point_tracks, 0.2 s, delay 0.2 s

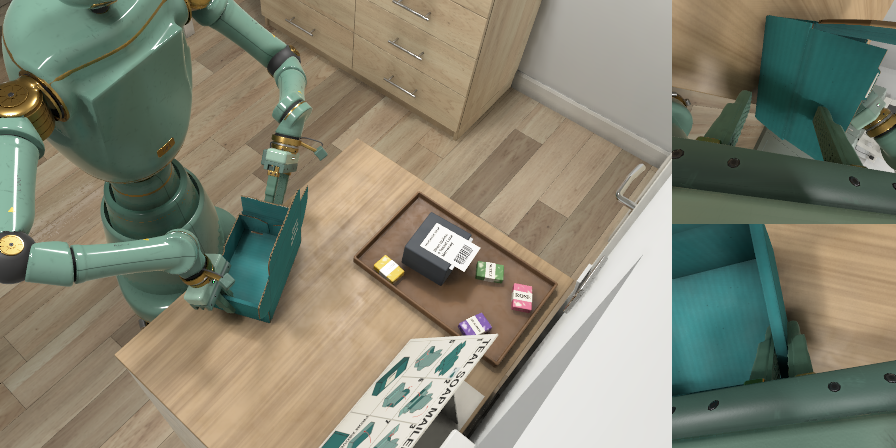R -231 177 1346, 37 59 71, -28 80 -53, 9. L -145 -54 1432, -22 96 17, -21 12 -97, 66. Base. Camera 2061, 2 -55 -84
0: (200.7, 274.4, 1.260)
1: (232.1, 297.9, 1.354)
2: (227.3, 309.5, 1.338)
10: (283.4, 149.5, 1.411)
11: (267.1, 201.6, 1.390)
12: (278.6, 198.4, 1.473)
base: (0.000, 0.000, 0.000)

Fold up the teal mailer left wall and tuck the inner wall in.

0: (201.0, 274.6, 1.261)
1: (231.5, 299.7, 1.352)
2: (228.1, 307.9, 1.341)
10: (282.4, 151.2, 1.395)
11: (267.0, 204.3, 1.375)
12: (279.8, 200.7, 1.458)
